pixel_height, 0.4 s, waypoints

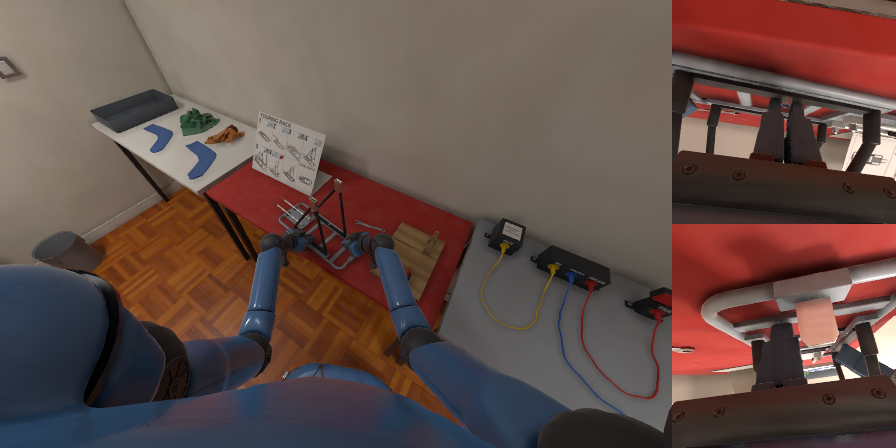R 39 780 514, -52 71 48, -68 0 -73, 0. L -108 771 536, 46 67 58, -78 0 62, 9. Base. Camera 805, 0 78 62, 100 0 0

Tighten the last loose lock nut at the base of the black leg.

R344244017499500499501 L309237032500555500491 B500501500
